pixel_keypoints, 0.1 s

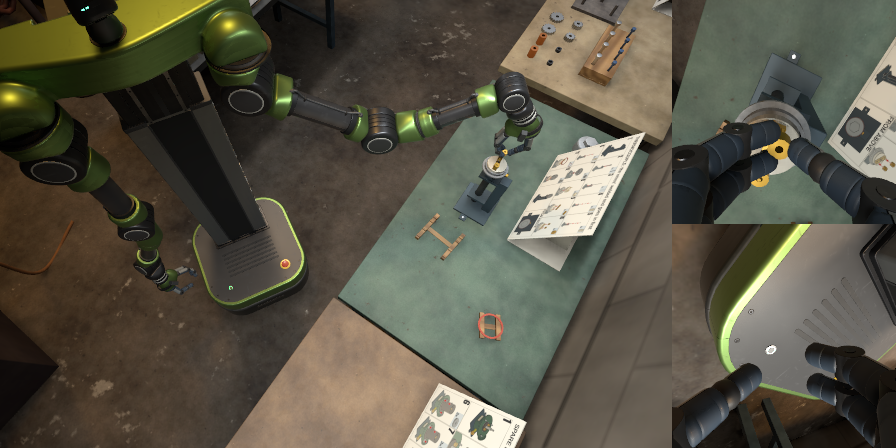R -613 236 1698, 49 10 87, 21 -98 -1, 29, tips 0 -24 145, 12 23 147, -12 23 146. L 502 -215 1178, 2 40 91, 97 23 -12, 5, tips 0 11 145, 12 -11 146, -12 -11 147. Base. Camera 2042, -2 -40 -92

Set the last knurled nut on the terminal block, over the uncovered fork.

R332583500354588500357575500i500500500m500500500 L685351500671391500665389499t500495499i500503499m500506498 B500500500
